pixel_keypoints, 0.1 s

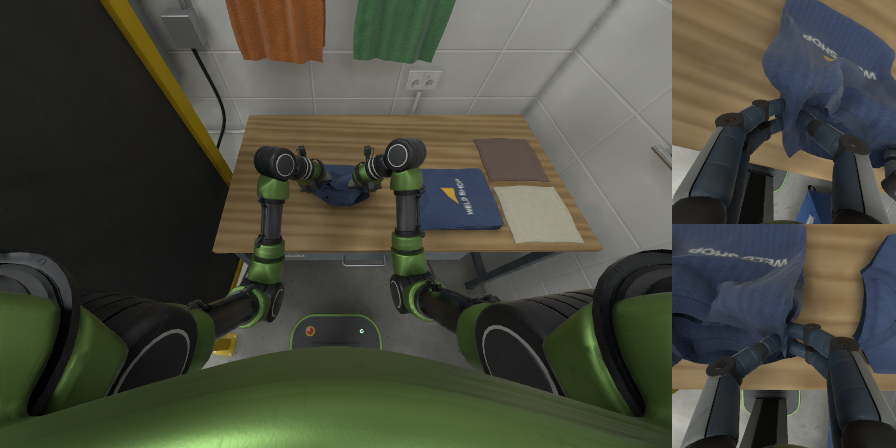R 91 -121 741, 0 15 99, 99 -11 2, 4, tips 0 -10 142, 12 10 145, -12 12 145. L -73 -125 742, -1 15 99, 97 -24 4, 7, tips 0 20 144, 12 -6 146, -12 -3 146. Base. Head 0 62. Camera 1550, 0 -47 -88

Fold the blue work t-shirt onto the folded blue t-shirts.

R533410479525429484529429484t500512495i500490496m500488495 L472408480479427484474429485t500484494i500513494m500513493 B500500500
